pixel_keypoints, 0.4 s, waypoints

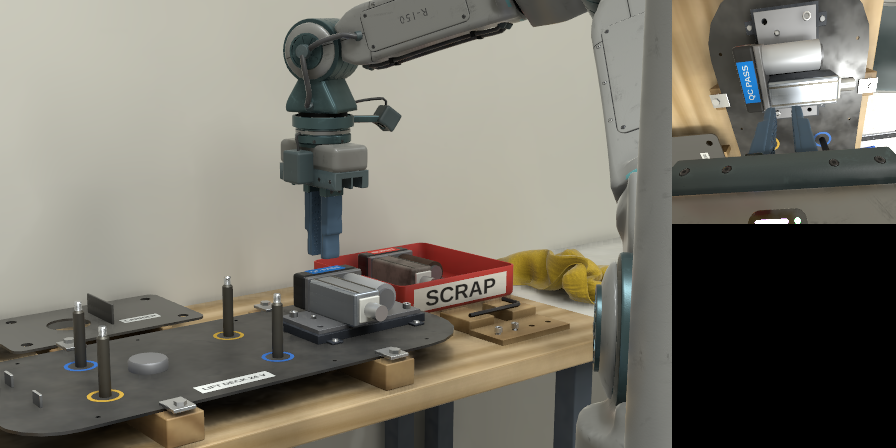R -15 25 1264, 0 98 19, 59 15 -80, 16. Camera 1192, 0 -98 -19

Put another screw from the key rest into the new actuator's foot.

R573372521557523509588523532
